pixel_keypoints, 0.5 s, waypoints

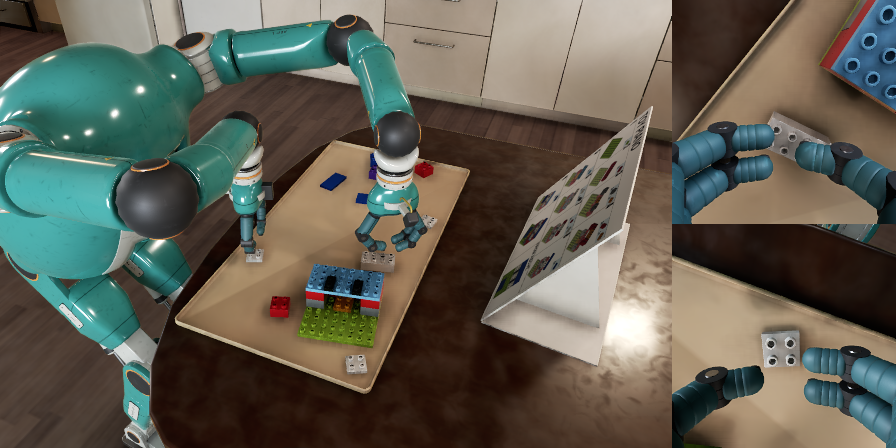R -159 33 1060, 1 79 61, 1 -61 79, 24, tips 0 -22 129, 12 20 131, -12 20 131. L 99 44 1010, 1 79 61, -96 18 -22, 13, tips 0 16 130, 12 -14 131, -12 -14 131. Base. Camera 722, 0 -79 -62

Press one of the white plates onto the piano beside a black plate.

R411447499416537497419512502t500500500i500500499m500500500 L591410611580491597590478610t500500499i500500500m500500500 B500500500
